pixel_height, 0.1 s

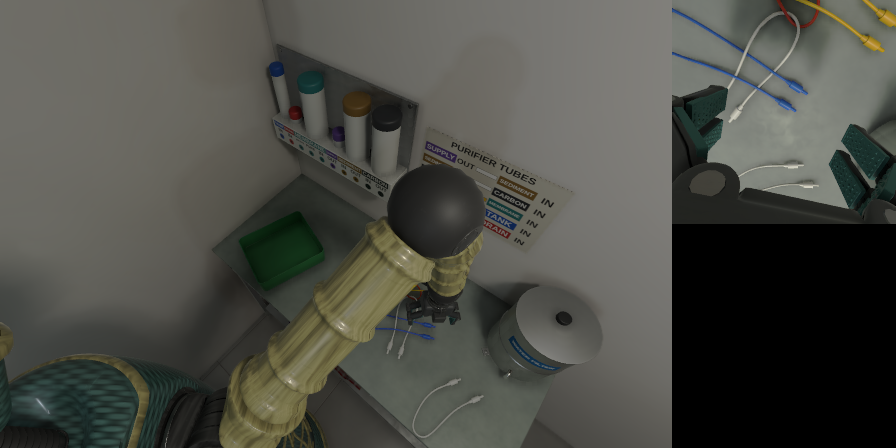R 218 1024 343, 0 100 0, 100 0 -1, 112. Base. Camera 1174, -6 82 57, 100 7 0

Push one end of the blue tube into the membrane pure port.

R429317151500500500500 B503500529
